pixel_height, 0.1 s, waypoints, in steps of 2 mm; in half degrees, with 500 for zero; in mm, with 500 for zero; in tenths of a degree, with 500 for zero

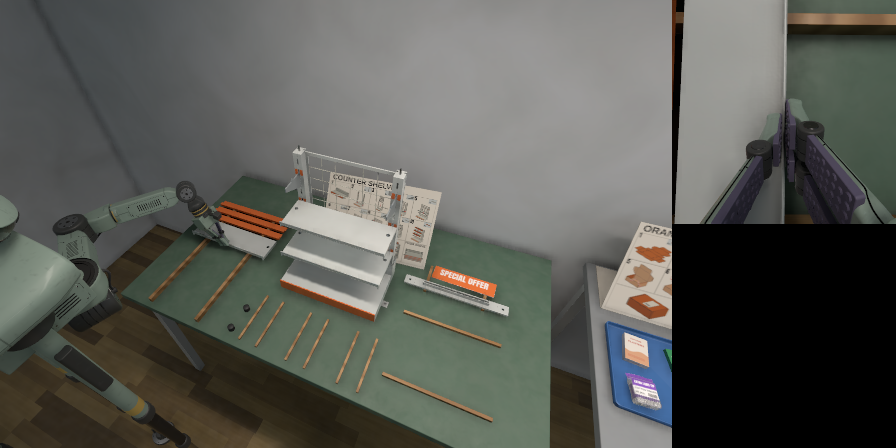R -474 1010 932, 38 91 -17, -41 -1 -91, 3. Base. Camera 1796, -2 70 71, 100 2 0

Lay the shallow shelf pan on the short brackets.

R222238400500500499498 B500500500
